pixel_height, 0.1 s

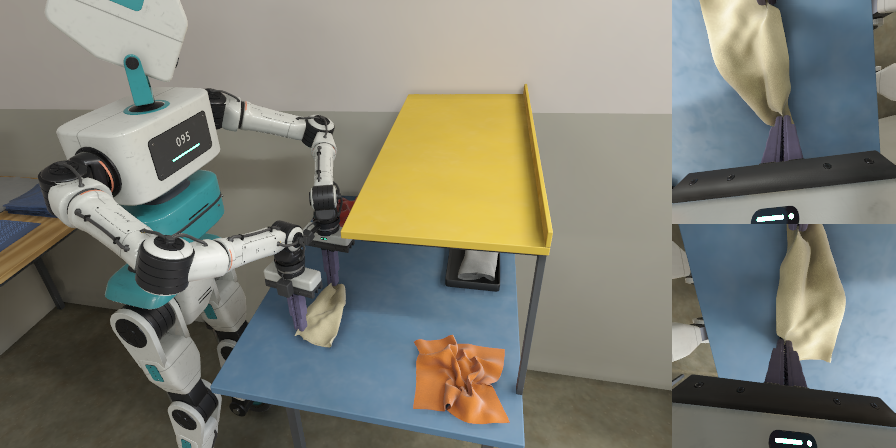R -158 815 877, 0 100 0, 89 0 -46, 2. L -79 818 1047, 0 100 0, -91 0 40, 2. Base. Camera 841, -4 52 85, 100 9 0

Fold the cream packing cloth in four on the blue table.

R299315051501496499498 L331271049499499499498 B500500500
